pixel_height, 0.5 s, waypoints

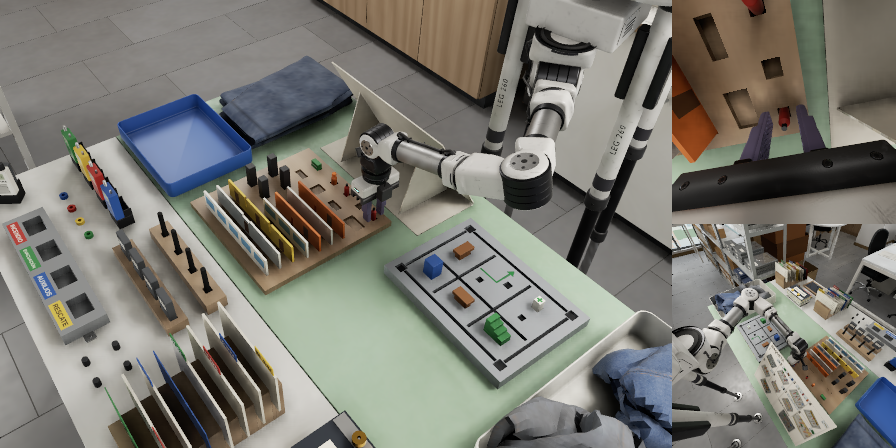R 93 1103 1120, 0 100 0, 80 0 59, 31. Base. Camera 1138, 0 71 70, 100 0 0

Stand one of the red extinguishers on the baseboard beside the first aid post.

R373212036500499500469
